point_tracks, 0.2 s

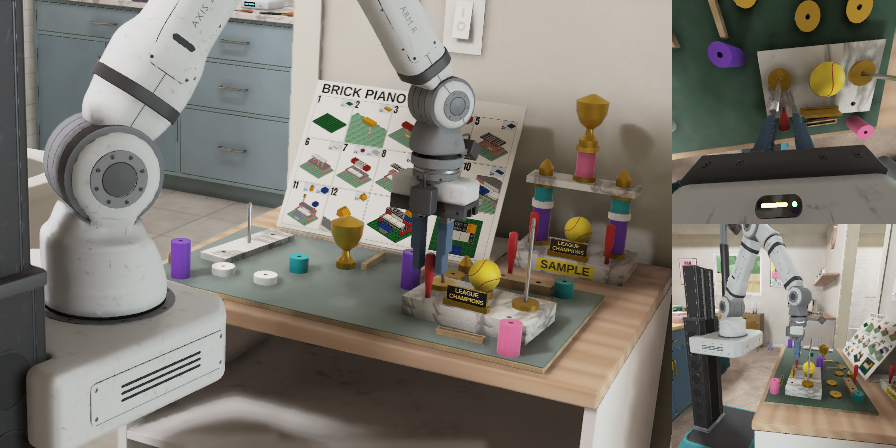R 129 51 1539, -4 96 29, 86 18 -48, 24. Base. Camera 568, 5 -96 -28
0: (435.0, 175.8, 1.505)
1: (415.0, 257.3, 1.550)
2: (443.5, 263.6, 1.529)
base: (0.000, 0.000, 0.000)

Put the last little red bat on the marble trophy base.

0: (435.0, 175.8, 1.504)
1: (415.0, 257.2, 1.550)
2: (443.5, 263.5, 1.529)
